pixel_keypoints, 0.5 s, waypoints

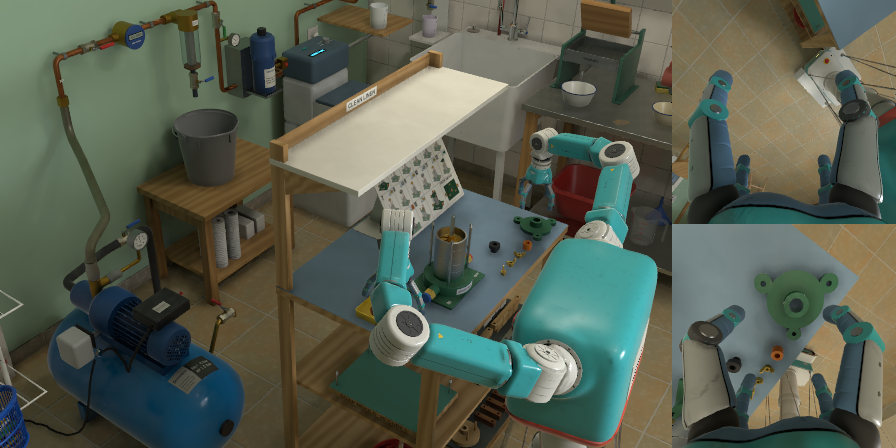R 646 -80 2593, 0 83 55, 61 44 -66, 106, tips 0 -60 123, 60 0 123, 0 60 124, -60 0 123. L 134 181 1866, 0 84 55, 47 -48 74, 126, tips 0 73 123, 73 0 123, 0 -73 123, -73 0 123. Base. Camera 1486, 0 -84 -55

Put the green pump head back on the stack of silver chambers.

R706431520685465520717490518t500500500i500500500m500500500r500500500 L558552500 B500500500
